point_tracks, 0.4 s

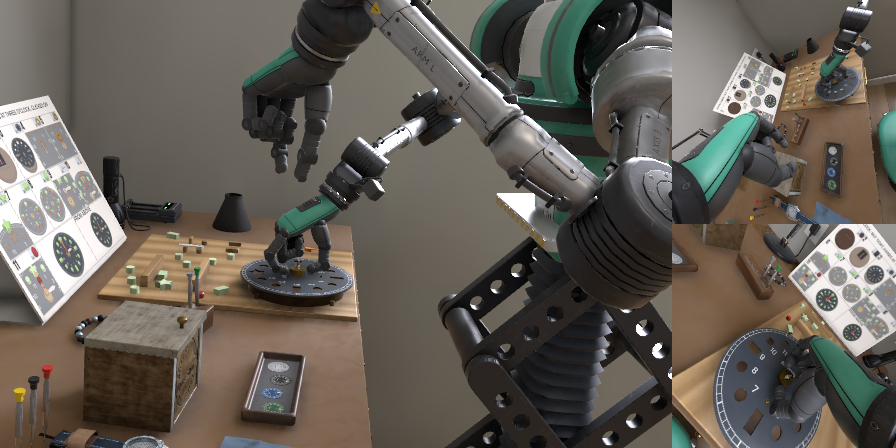R -65 85 1191, -10 96 27, -95 -1 -31, 18, tips 17 23 107, 18 69 108, 7 45 63, -10 43 56, -22 42 51. L -49 -66 789, -10 96 26, 59 26 -76, 13, tips 15 -27 125, 15 -67 126, 7 -44 74, -10 -40 66, -22 -39 60. Base. Camera 1206, 10 -96 -26
0: (301.6, 204.5, 1.159)
1: (306.7, 274.2, 1.197)
2: (284.3, 274.5, 1.185)
3: (0.017, 0.023, 0.107)
4: (0.018, 0.069, 0.108)
5: (0.007, 0.045, 0.063)
6: (-0.010, 0.043, 0.056)
7: (-0.022, 0.042, 0.051)
10: (299.5, 51.8, 0.758)
11: (298.7, 166.4, 0.777)
12: (282.3, 160.4, 0.802)
13: (0.015, -0.027, 0.125)
14: (0.015, -0.067, 0.126)
15: (0.007, -0.044, 0.074)
16: (-0.010, -0.040, 0.066)
17: (-0.022, -0.039, 0.060)
base: (0.000, 0.000, 0.000)

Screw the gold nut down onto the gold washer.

0: (301.4, 203.6, 1.159)
1: (300.6, 271.1, 1.205)
2: (289.0, 276.5, 1.173)
3: (0.017, 0.024, 0.107)
4: (0.017, 0.069, 0.108)
5: (0.007, 0.043, 0.074)
6: (-0.010, 0.041, 0.063)
7: (-0.021, 0.039, 0.058)
10: (299.3, 52.0, 0.758)
11: (298.4, 166.6, 0.777)
12: (282.3, 160.6, 0.802)
13: (0.016, -0.026, 0.124)
16: (-0.010, -0.039, 0.066)
17: (-0.021, -0.039, 0.059)
